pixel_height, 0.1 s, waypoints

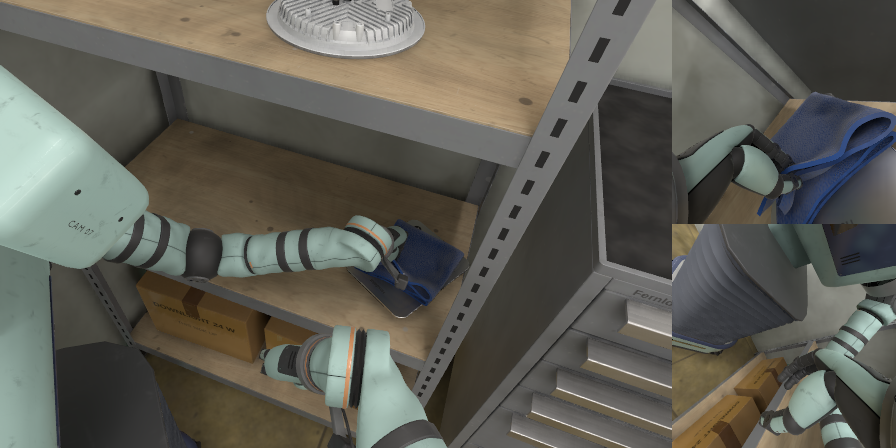R -17 598 259, 18 94 30, -95 9 30, 41, tips 12 13 104, 18 66 105, 3 66 106. L 154 702 547, 9 99 13, -55 16 -82, 2, tips 13 -27 105, 18 -41 105, 3 -42 106. Camera 752, 5 74 67, 100 -6 0

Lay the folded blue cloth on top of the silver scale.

R296372155500500500499t500500500i500500500m501500500 L391254059500500499498t501483495i499511496m500505498
